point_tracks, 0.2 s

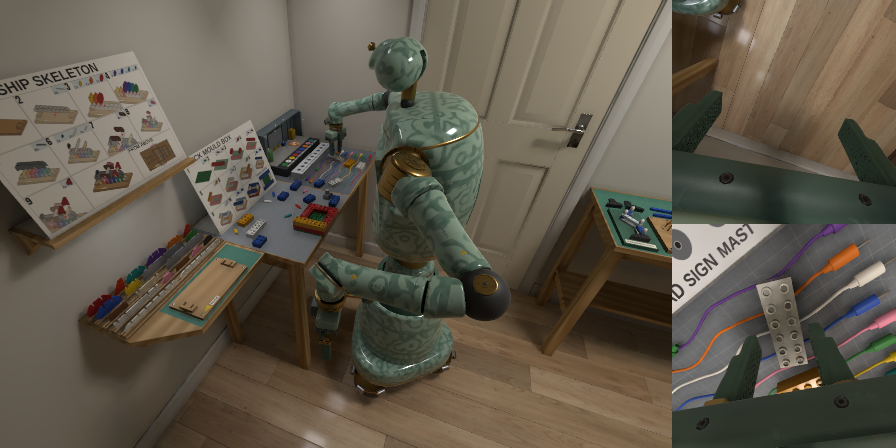R -1 -374 1706, -1 79 61, 68 -45 59, 46. L -11 269 813, 0 79 61, -18 60 -78, 110. Base. Camera 792, 0 -79 -61
0: (334.9, 128.3, 1.633)
1: (330.4, 152.8, 1.687)
2: (339.0, 148.7, 1.726)
10: (330.0, 300.7, 0.739)
11: (325.2, 356.4, 0.762)
12: (335.1, 310.8, 0.863)
base: (0.000, 0.000, 0.000)

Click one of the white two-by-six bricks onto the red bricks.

0: (334.7, 131.4, 1.643)
1: (330.2, 155.6, 1.698)
2: (338.8, 151.6, 1.736)
10: (329.9, 300.7, 0.739)
11: (325.2, 356.4, 0.762)
12: (335.1, 310.8, 0.863)
